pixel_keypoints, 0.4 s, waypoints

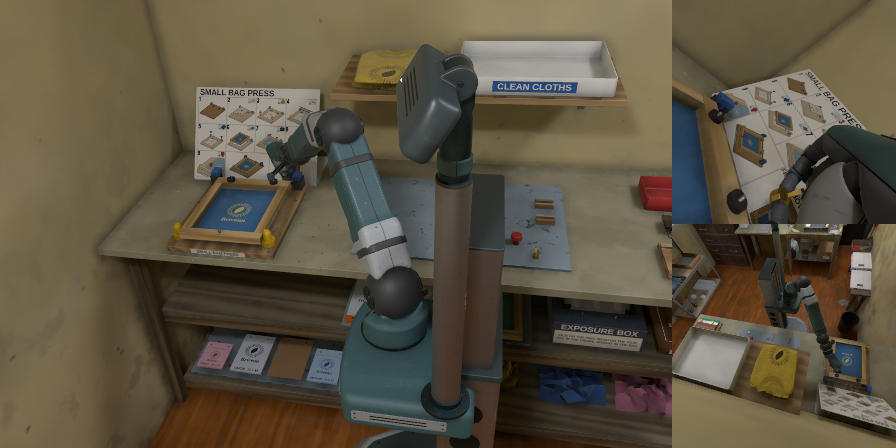R -171 -163 1821, 1 50 87, -52 -74 43, 4, tips 18 33 106, 18 58 108, 7 45 63. Base. Camera 1004, -7 -82 -57

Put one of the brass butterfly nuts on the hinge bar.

R439380500443419501441414499t500504498i501495497m500500500 B515500501
